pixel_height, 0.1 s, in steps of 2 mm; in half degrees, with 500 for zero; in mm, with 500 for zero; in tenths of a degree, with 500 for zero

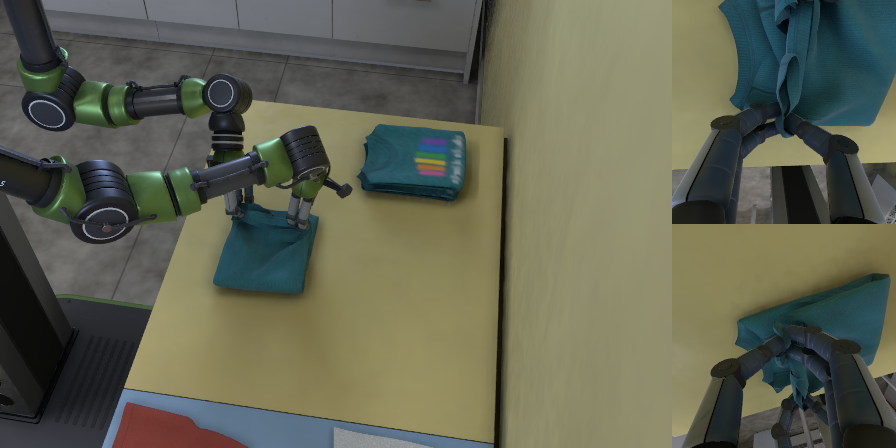R -64 1174 976, -15 98 -9, -33 -13 -93, 0, tips 0 -7 143, 12 11 145, -12 8 145. L -185 1174 997, 10 99 -13, -16 -11 -98, 0, tips 0 6 142, 12 -7 145, -12 -7 143. Base. Camera 1994, 0 77 63, 100 0 0

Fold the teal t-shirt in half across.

R303216405499500500500t500507497i500496498m500493497 L242208405499499500500t500483490i500515492m500513494 B500500500
